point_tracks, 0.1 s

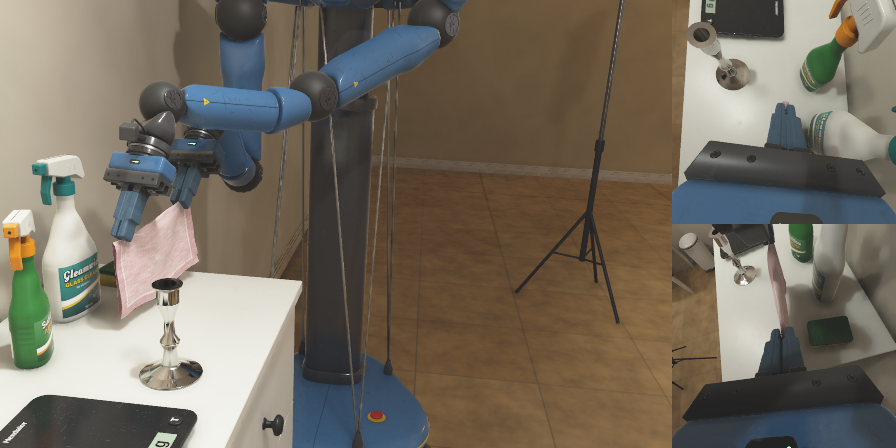R -283 -45 1257, -17 86 -48, -97 -5 25, 6. L -330 12 1065, -20 94 -28, -95 -12 28, 2. Camera 1317, 4 -95 -31
0: (197.8, 145.7, 1.315)
1: (186.7, 198.8, 1.254)
2: (173.7, 198.2, 1.260)
10: (143.8, 160.1, 1.099)
11: (115.9, 229.7, 1.068)
12: (128.0, 231.5, 1.062)

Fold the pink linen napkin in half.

0: (197.8, 145.6, 1.315)
1: (185.2, 198.7, 1.254)
2: (175.2, 198.3, 1.259)
10: (143.8, 160.1, 1.099)
11: (116.4, 229.8, 1.068)
12: (127.6, 231.4, 1.062)
